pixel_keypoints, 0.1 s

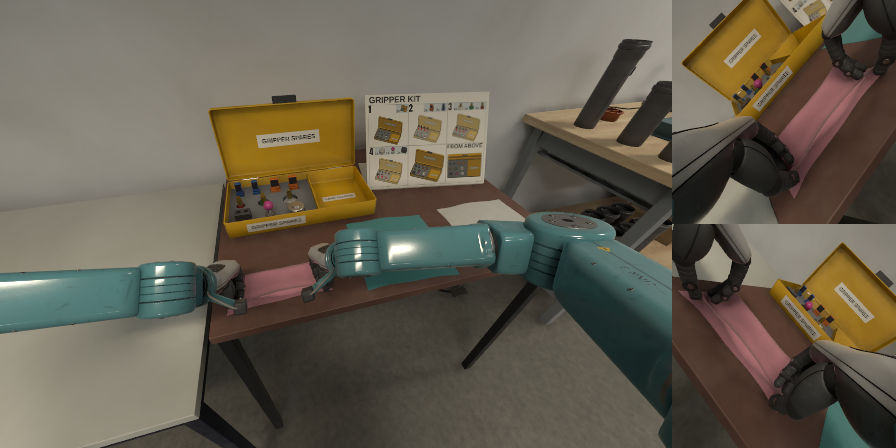R -28 132 579, 0 75 66, -45 -60 67, 11, tips 15 35 124, 21 61 125, 4 61 125. L -212 160 547, 0 74 67, 5 67 -74, 11, tips 16 -35 124, 21 -60 125, 4 -60 125. Base. Head -14 41. Camera 498, 0 -75 -66

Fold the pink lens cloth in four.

R485531500488590506485581494t501512496i500492498m500495498 L383557500399617507401604493t501488496i500508497m500504498 B500500500 E499500
